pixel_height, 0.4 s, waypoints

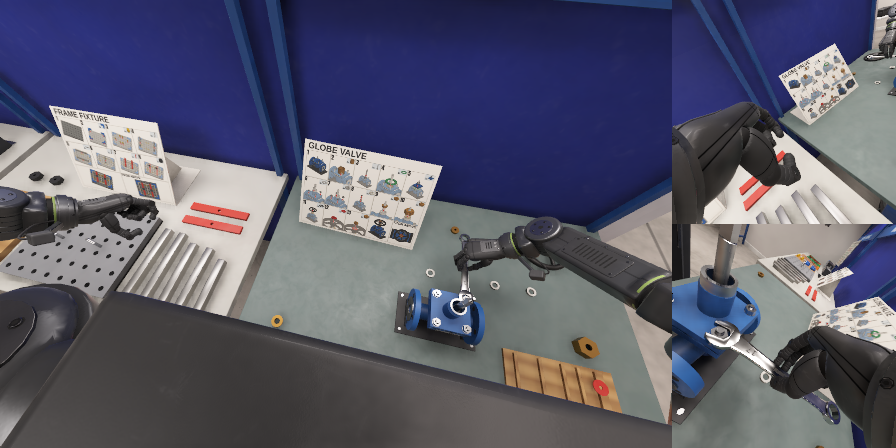R 361 657 251, -6 99 -10, -97 -4 24, 13, tips 12 26 104, 20 51 105, 6 51 105, -8 36 47, -18 35 42. L -415 476 279, 39 92 -8, -52 14 -84, 15, tips 14 -20 90, 14 -59 92, 6 -36 62, -8 -34 55, -18 -33 50. Base. Head 13 59. Camera 796, 0 86 51, 100 0 0

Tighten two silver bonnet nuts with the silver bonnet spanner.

R469268139500515500488t504519493i498491497m499490495r500500500l501499501 L148225319500500500501t500501501i499499500m500500500r500500500l500500499 B500500500
